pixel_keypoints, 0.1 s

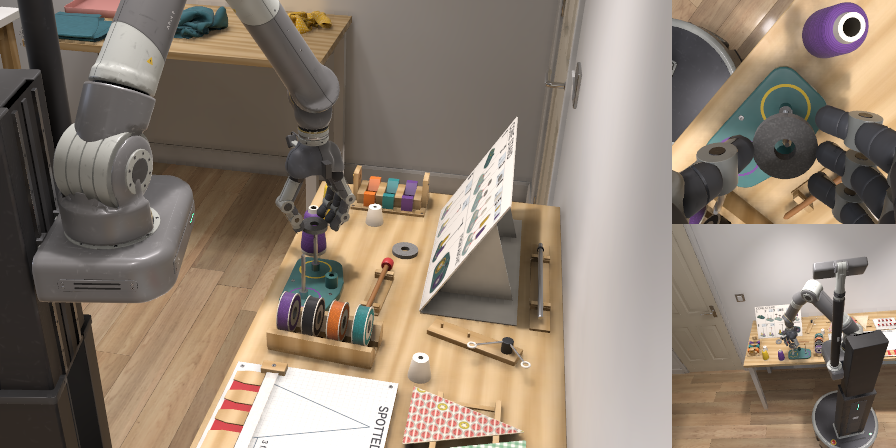R -45 -12 1729, -1 86 51, 88 -23 41, 49, tips 0 -36 176, 30 32 178, 0 36 178, -30 32 178. Base. Camera 1010, 1 -86 -51

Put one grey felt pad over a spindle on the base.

R478429508466511510489502506t500501500i500500500m500497500r500500500 B500500500
